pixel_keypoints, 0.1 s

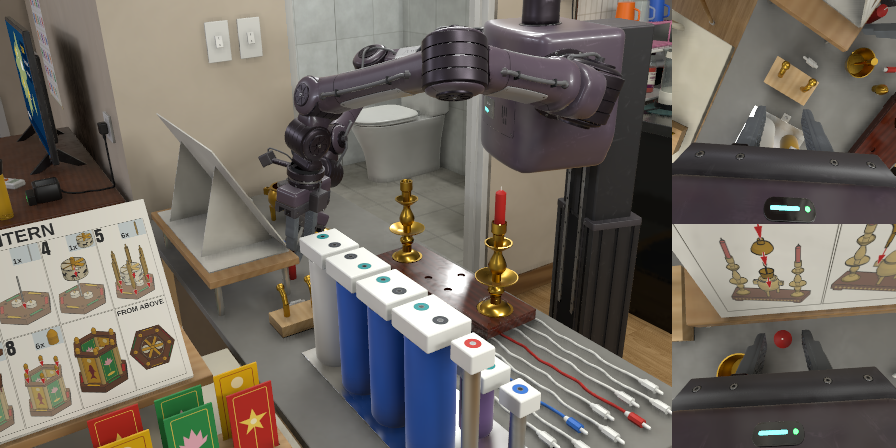R -104 69 1547, -38 91 13, -49 -32 81, 44. L -69 28 1271, -9 87 48, 58 -35 74, 44. Base. Camera 733, -5 -92 -39

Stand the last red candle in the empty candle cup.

R476475500458546511454541490 L468437500 B500500500
